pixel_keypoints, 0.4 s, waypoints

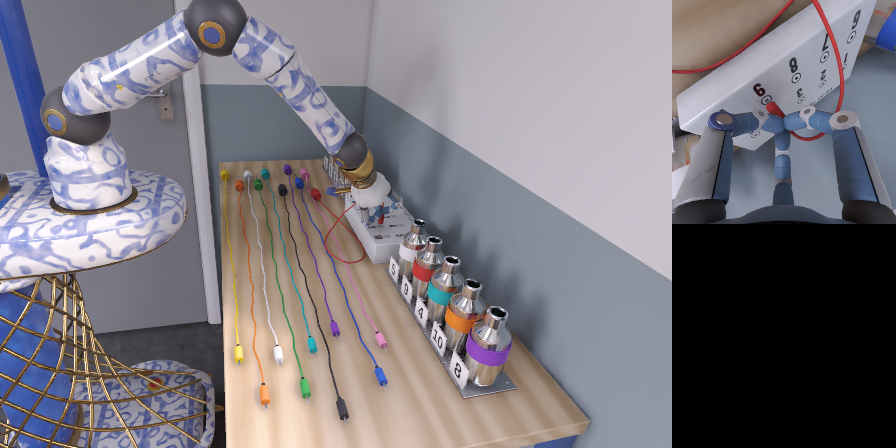R 114 -29 1057, 35 47 81, 54 -81 24, 2, tips 0 -8 131, 9 3 133, -9 3 132. Base. Camera 559, 6 -88 -47

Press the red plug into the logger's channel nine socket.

R530447504543488504546482502t500501500i492497495m508497495 B499500500
